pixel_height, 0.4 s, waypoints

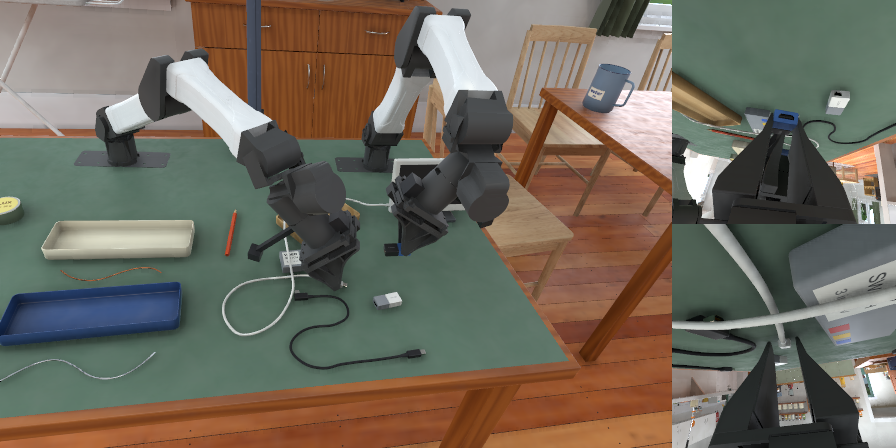R 48 544 543, 66 75 -5, 5 1 100, 24. L 169 489 582, -54 84 -1, 9 5 -99, 21. Camera 558, 6 61 79, 100 -9 0

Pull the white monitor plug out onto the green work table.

R332279014501500501500 L405245069500500500490
